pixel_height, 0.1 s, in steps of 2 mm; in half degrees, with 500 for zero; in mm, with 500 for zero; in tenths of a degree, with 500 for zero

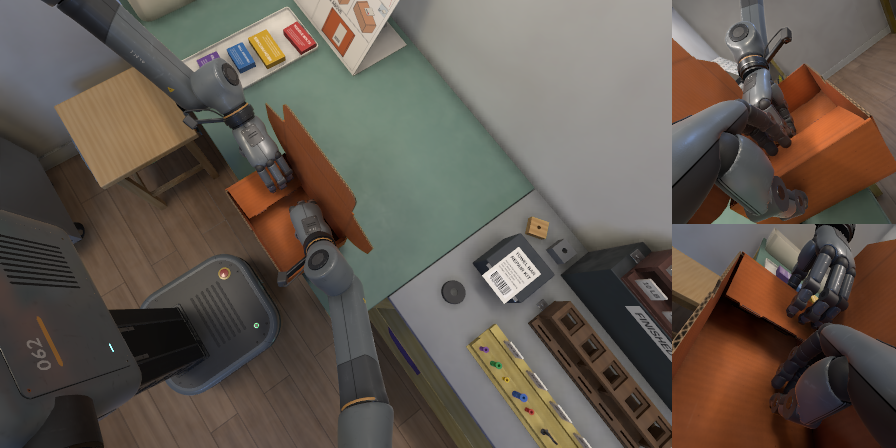R -39 794 191, -6 98 19, -30 -20 93, 4, tips 17 37 123, 24 58 125, 6 58 125, -14 59 121. L -118 747 291, 16 96 -21, -60 26 76, 53, tips 17 -14 123, 27 -82 125, 6 -84 124, -16 -84 121. Base. Camera 1595, 5 97 23, 100 -6 0

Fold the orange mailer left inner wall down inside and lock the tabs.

R301225392499500500525t498476503i500500499m500500500r500500500 L269176417510500508492t500494500i500505500m500502500r501507500 B500500500
